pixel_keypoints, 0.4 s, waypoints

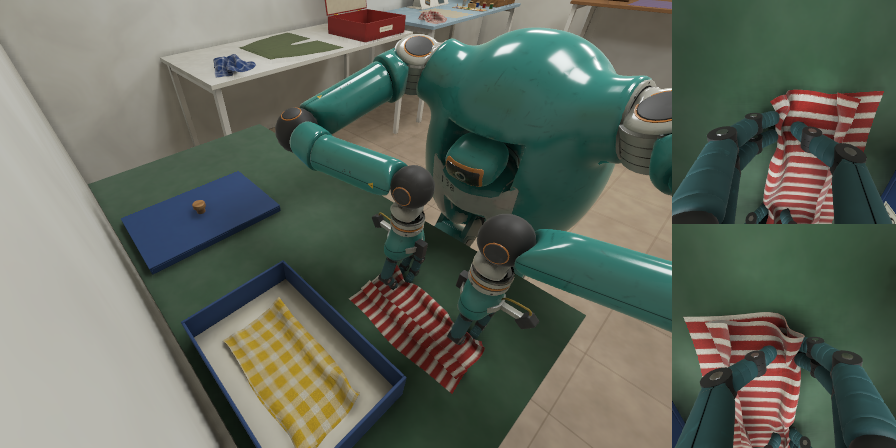R 133 116 710, 3 75 66, 75 -45 48, 16, tips 0 -17 145, 12 14 147, -12 19 148. L 236 197 613, 2 75 66, -75 45 -48, 12, tips 0 16 145, 12 -13 147, -12 -13 147. Base. Camera 1375, -2 -75 -66

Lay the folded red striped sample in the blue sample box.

R564523500556588505562580494t500507500i500492500m500492499 L643602499622667504629658494t500493500i500508499m500499500 B500500500
